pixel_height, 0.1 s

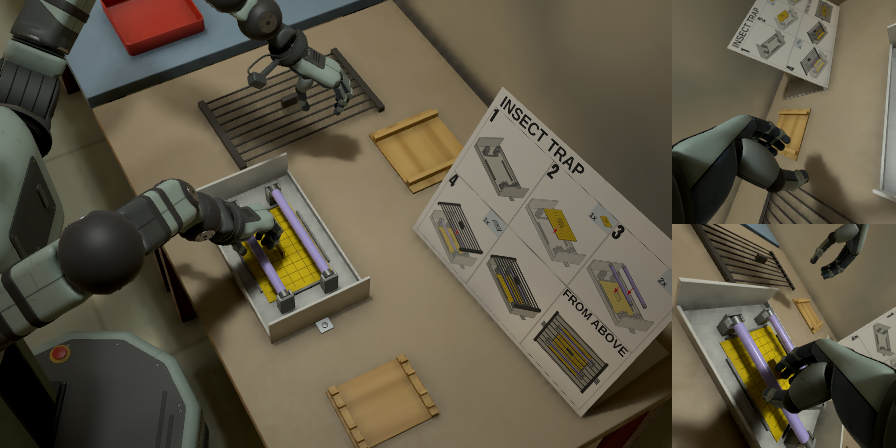R -136 1141 781, -1 100 0, 73 1 68, 25, tips 13 20 104, 18 58 105, 3 57 105, -11 57 102. L -23 1053 1004, 0 100 0, -100 0 7, 41, tips 12 -13 105, 18 -66 105, 3 -66 105, -11 -66 102. Base. Camera 1204, 0 81 58, 100 0 0

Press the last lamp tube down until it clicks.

R248247062500489500499t500501500i500500500m500500500r500500500 L321106151500500500501t500501500i500500500m500499500r500500500 B500500500
